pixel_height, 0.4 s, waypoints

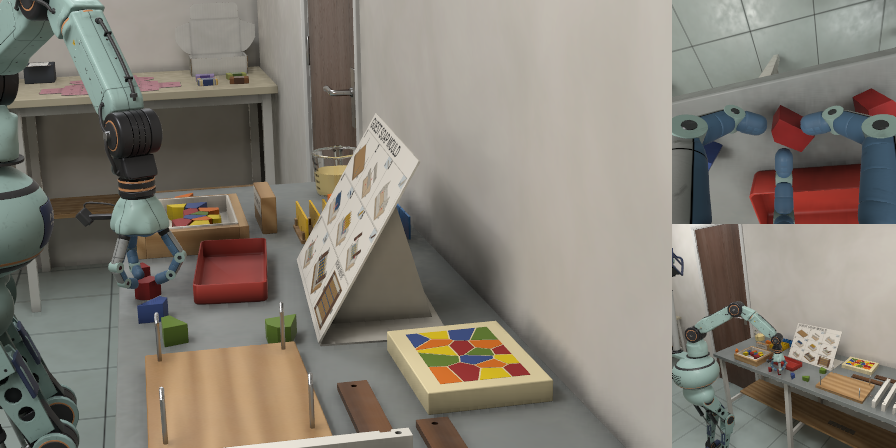R -334 560 1735, 0 100 0, 53 0 85, 35, tips 0 -26 133, 22 13 133, -22 13 133. Base. Camera 586, -1 26 97, 100 3 0

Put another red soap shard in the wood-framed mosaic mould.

R143282027500500500488t500508500i494497500m505497500 B500500500
